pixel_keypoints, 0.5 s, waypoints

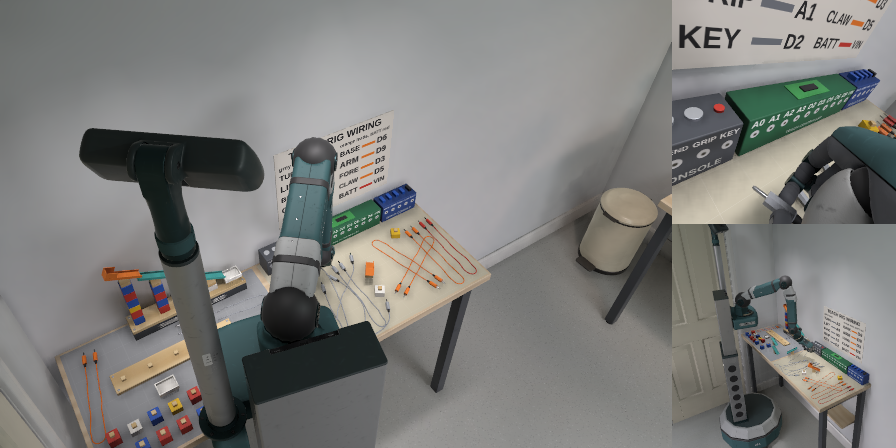R -63 131 1801, -31 61 73, 52 -54 67, 0, tips 18 35 105, 19 56 107, 6 45 63. Base. Camera 1449, 1 -70 -71

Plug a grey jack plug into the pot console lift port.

R479531502457567492462566492t502514493i503487492m500500500
